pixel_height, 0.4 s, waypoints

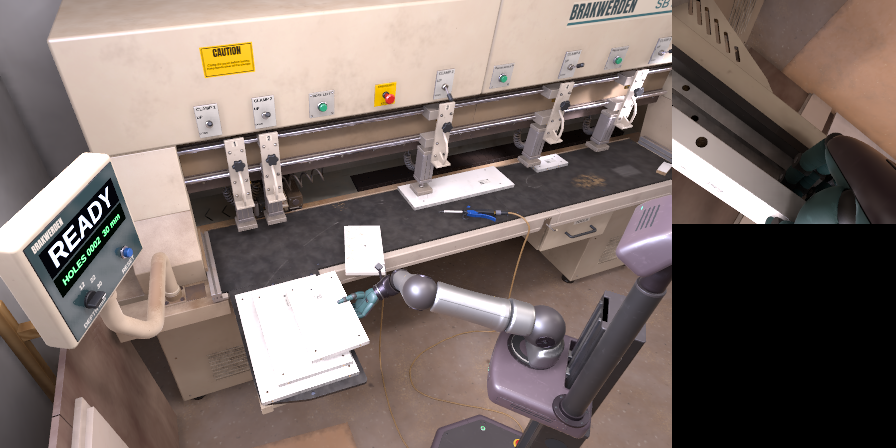R 14 1265 1069, -93 -20 -31, -20 98 -5, 13, tips 15 33 124, 20 61 125, 4 62 125, -13 61 122, -28 57 109. Base. Camera 1327, 0 64 77, 100 0 0

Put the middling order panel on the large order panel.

R338306046503500483487t503533484i500480492m501490496r501496499l500500500 B500500500
